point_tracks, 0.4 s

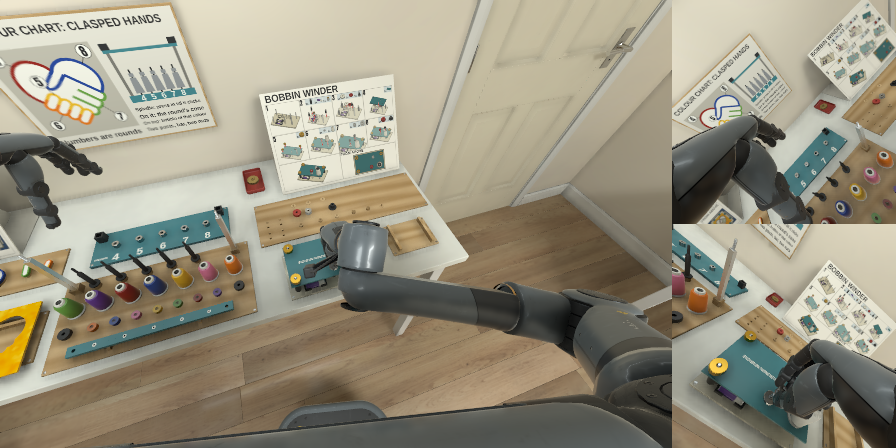R -6 78 636, 0 62 79, -31 -75 59, 4, tips 17 38 124, 25 60 125, 6 57 124, -14 42 56. L -435 -52 449, -1 62 79, 9 78 -61, 96, tips 17 13 122, 29 -106 123, 6 -107 125, -18 -107 121. Base. Head -5 52. Camera 645, 0 -62 -79
0: (332.1, 225.0, 0.542)
1: (334.2, 260.9, 0.629)
2: (331.0, 252.3, 0.643)
3: (0.017, 0.038, 0.124)
4: (0.025, 0.060, 0.125)
5: (0.006, 0.057, 0.124)
6: (-0.014, 0.042, 0.056)
10: (0.1, 125.6, 0.355)
11: (50.6, 218.5, 0.414)
12: (86.4, 167.9, 0.485)
13: (0.017, 0.013, 0.122)
14: (0.029, -0.106, 0.123)
15: (0.006, -0.107, 0.125)
16: (-0.018, -0.107, 0.121)
base: (0.000, 0.000, 0.000)
head: (-0.086, 0.906)

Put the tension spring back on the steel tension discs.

0: (332.1, 228.8, 0.550)
1: (333.9, 262.9, 0.639)
2: (331.3, 255.9, 0.651)
3: (0.017, 0.044, 0.122)
4: (0.025, 0.055, 0.124)
5: (0.006, 0.054, 0.123)
6: (-0.014, 0.043, 0.056)
10: (0.1, 125.5, 0.355)
11: (50.6, 218.4, 0.414)
12: (86.4, 167.8, 0.485)
head: (-0.088, 0.905)
